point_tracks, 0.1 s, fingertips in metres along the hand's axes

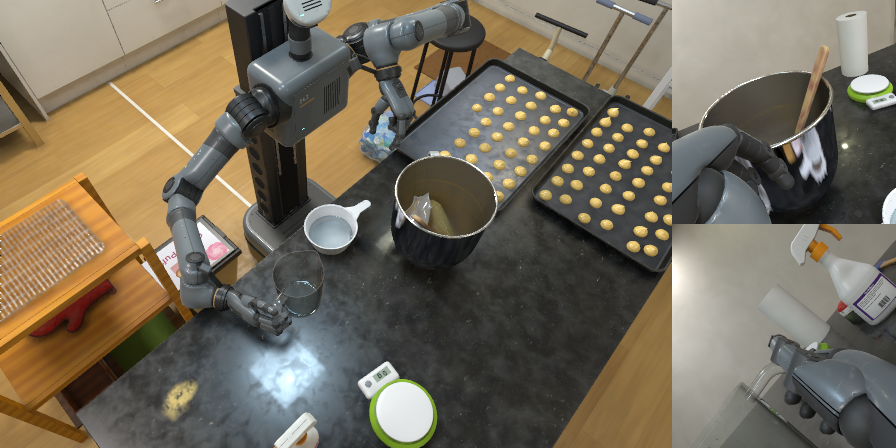R -118 173 1107, 93 -30 21, 37 78 -51, 0, tips 67 95 79, 27 81 105, 6 84 111, -16 79 105. L 121 -216 1166, -26 72 65, -72 -59 37, 35, tips 17 -11 124, 27 -81 125, 6 -44 74, -13 -40 67. Camera 1111, 2 -55 -83
0: (234.9, 314.1, 1.081)
1: (283.5, 293.0, 1.112)
2: (286.2, 300.3, 1.101)
3 thumb: (0.067, 0.095, 0.079)
4 index: (0.027, 0.081, 0.105)
5 middle: (0.006, 0.084, 0.111)
6 ring: (-0.016, 0.079, 0.105)
10: (400.6, 92.0, 1.088)
11: (375.4, 129.7, 1.176)
12: (392.3, 141.5, 1.156)
13 thumb: (0.017, -0.011, 0.124)
14 index: (0.027, -0.081, 0.125)
15 middle: (0.006, -0.044, 0.074)
16 ring: (-0.013, -0.040, 0.067)

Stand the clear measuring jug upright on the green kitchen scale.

0: (230.9, 310.9, 1.085)
1: (279.4, 289.9, 1.116)
2: (282.0, 297.2, 1.106)
4 index: (0.027, 0.081, 0.104)
6 ring: (-0.016, 0.078, 0.106)
10: (400.6, 91.8, 1.089)
11: (375.4, 129.7, 1.176)
12: (392.3, 141.3, 1.156)
15 middle: (0.006, -0.044, 0.075)
